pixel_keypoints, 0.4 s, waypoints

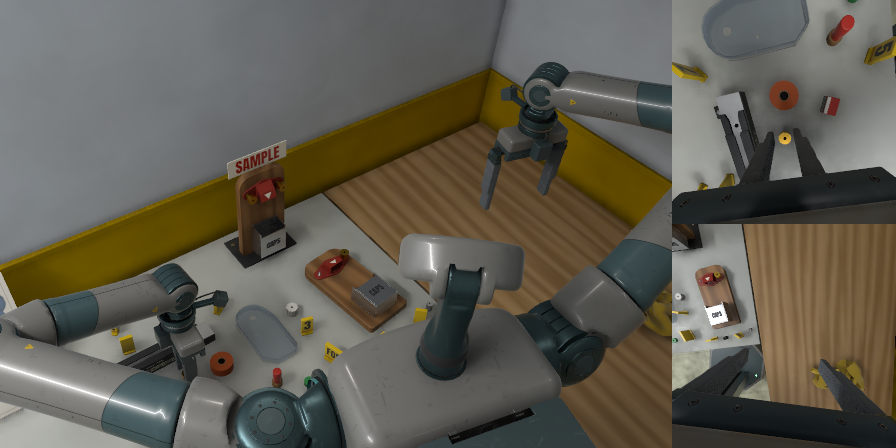R 366 -60 1427, -5 72 69, 93 -22 30, 128. L -304 300 1420, -5 72 69, 53 61 -59, 34. Base. Camera 1239, 5 -72 -69

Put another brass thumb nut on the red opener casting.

R690386500645466500706444500 L345664500354723507349712493 B500500500
